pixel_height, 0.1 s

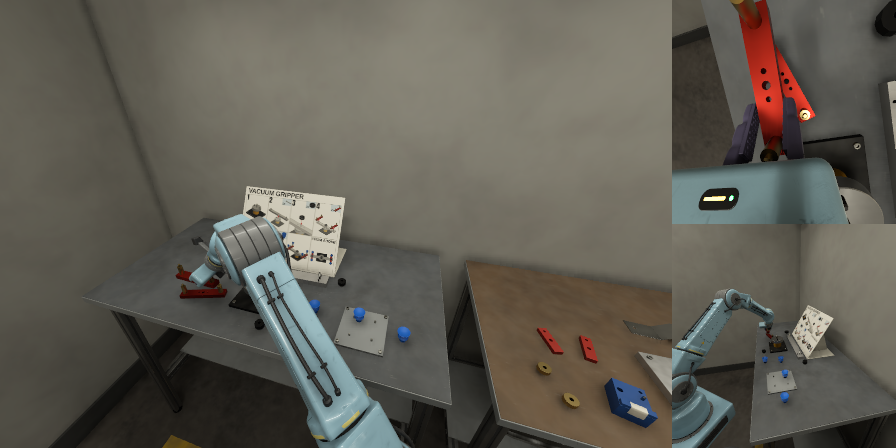R -418 565 649, -59 78 20, 31 0 95, 27. Base. Camera 664, 0 50 87, 100 0 0

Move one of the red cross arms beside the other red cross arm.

R201290077499496500473 B500500500
